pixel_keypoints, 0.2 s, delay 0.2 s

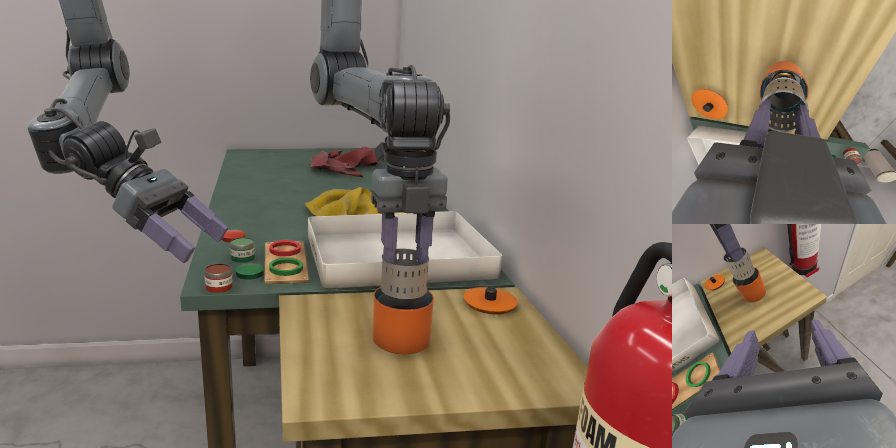R -192 23 844, 77 63 -11, -38 31 -87, 74. L 100 45 848, -1 94 34, -99 4 -13, 37. Base. Camera 464, 1 -94 -34

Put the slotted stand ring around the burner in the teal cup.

R304444500 L572435505548556504589553505 B500500500
